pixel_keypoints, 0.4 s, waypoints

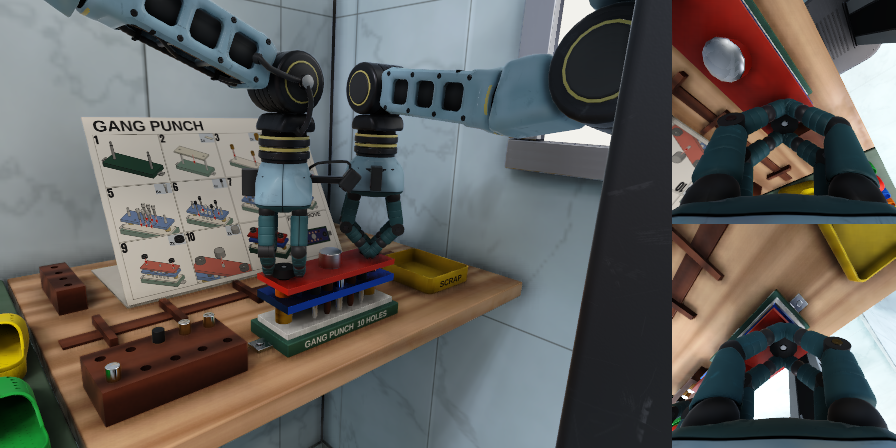R 50 33 664, -4 97 24, 100 4 -2, 0, tips 20 -3 127, 19 4 128, -19 2 127, -19 -3 128. L -65 55 566, -3 97 25, 7 25 -97, 0, tips 20 4 127, 19 -2 127, -19 -4 127, -19 1 126. Base. Camera 295, 3 -97 -25

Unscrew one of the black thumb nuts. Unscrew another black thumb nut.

R537408499526530499540531500t499508496i500481489m500484491r500518490 L448419497448566497448558497t499485492i500524484m500525483r500478485 B500500500
